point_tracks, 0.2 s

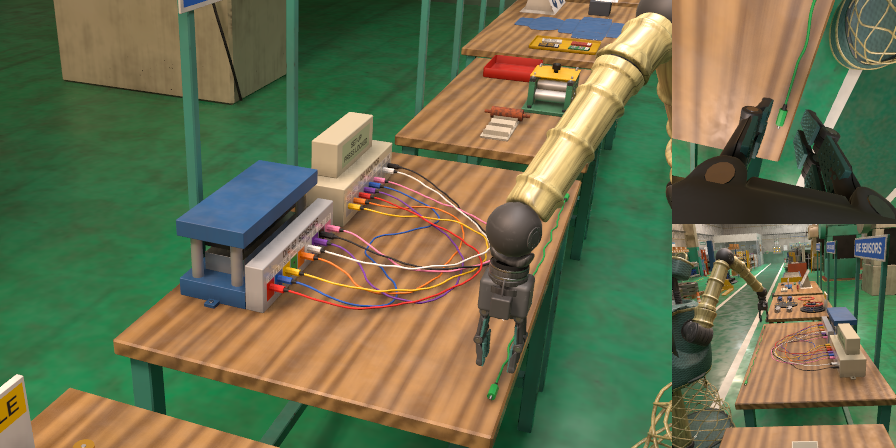R 275 218 1414, -2 91 42, 93 18 -34, 40. Base. Camera 1715, 2 -91 -42
0: (505.4, 289.9, 1.363)
1: (480.5, 348.0, 1.424)
2: (515.4, 356.0, 1.404)
base: (0.000, 0.000, 0.000)

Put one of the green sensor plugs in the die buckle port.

0: (504.1, 299.6, 1.371)
1: (482.9, 357.7, 1.429)
2: (510.6, 364.2, 1.413)
